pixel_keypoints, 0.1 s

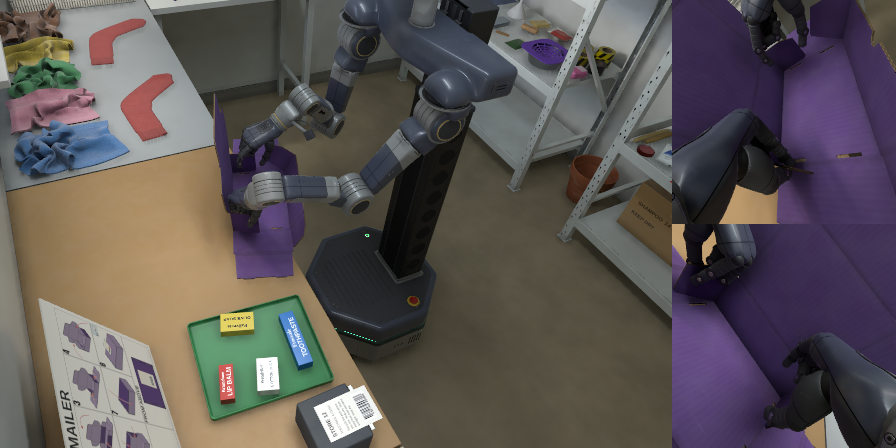R -242 -174 1544, -36 67 65, -78 16 -61, 38, tips 15 10 124, 15 83 125, 6 43 74, -10 40 66, -22 39 59. L -226 -12 1426, -13 70 70, 53 65 -55, 0, tips 7 -34 124, 19 -40 121, 6 -45 63, -10 -43 56, -22 -42 51. Base. Camera 1087, 10 -69 -72

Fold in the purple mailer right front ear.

R421371513421418514401421510t500499500m500500500r499500499l500500500 L415442501416496502413489502t511467486i504523485m500500500r500500500l501501501 B500500500
